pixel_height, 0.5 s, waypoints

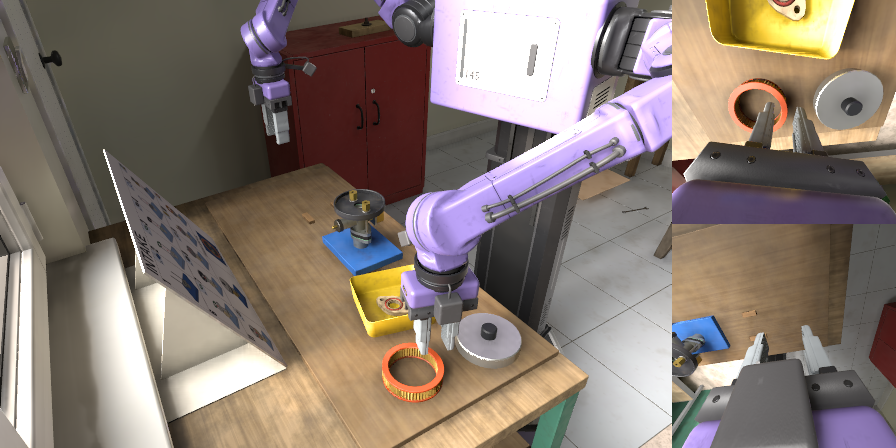R -156 412 1007, 0 100 0, -48 0 88, 50. L 114 540 494, 0 100 0, 98 0 18, 29. Base. Camera 606, -3 55 83, 100 6 0

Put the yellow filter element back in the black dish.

R277132194 L438349058499493500500 B500500500
